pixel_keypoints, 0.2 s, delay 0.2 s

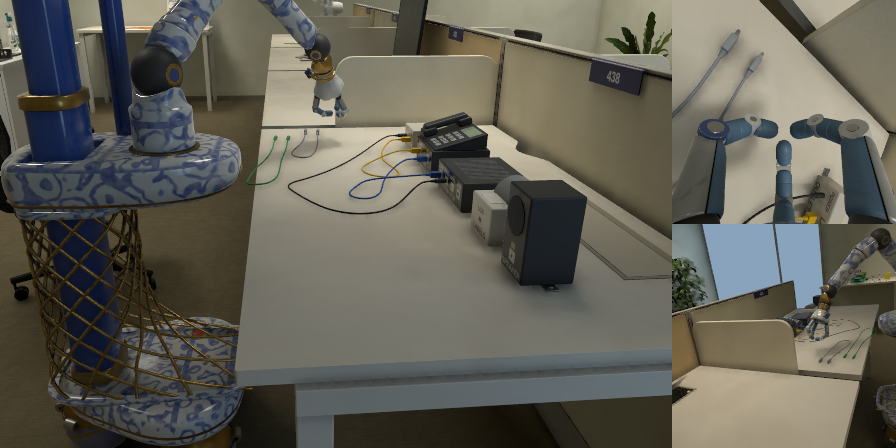R 0 -341 1824, 20 58 79, 96 -28 -4, 16, tips 0 -16 133, 14 8 132, -14 8 132. Base. Camera 1195, 0 -93 -37

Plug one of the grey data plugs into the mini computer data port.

R484284516482336509490332513i500499500m500500500 B500500500
